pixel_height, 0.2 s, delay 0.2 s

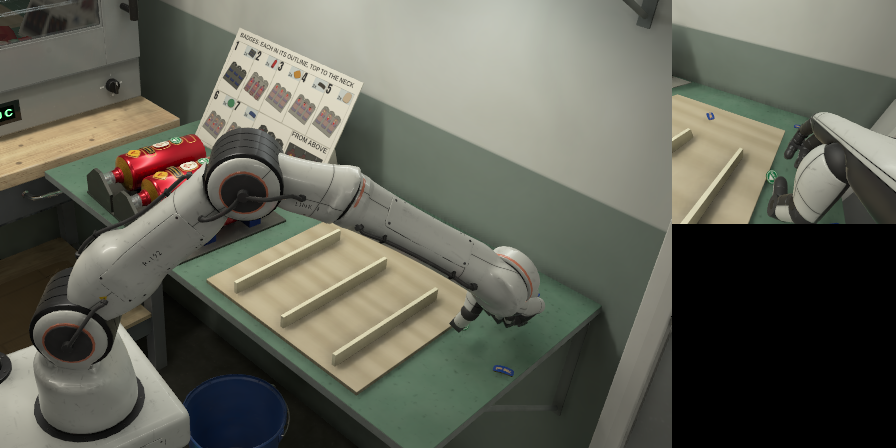R 315 910 1117, -24 92 32, 71 -6 70, 20, tips 24 38 155, 24 96 157, 8 62 105, -14 58 93, -31 55 84. Base. Camera 949, 4 55 84, 100 -7 0

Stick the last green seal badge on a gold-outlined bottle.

R464316025498501491501t500500500i500500500m500500500r500500500l501500499 B500500500
